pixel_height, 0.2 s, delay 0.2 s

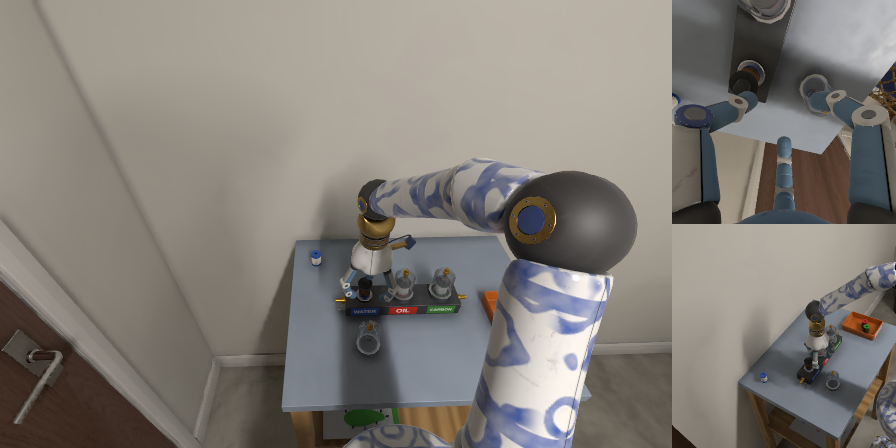R 75 602 468, 0 100 -1, -16 -1 -99, 62, tips 0 -39 147, 33 19 146, -33 20 147. Base. Camera 749, 0 65 76, 100 0 0

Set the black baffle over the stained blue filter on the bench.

R365270143501502500501t500500500i500500500m500500500 B500500500
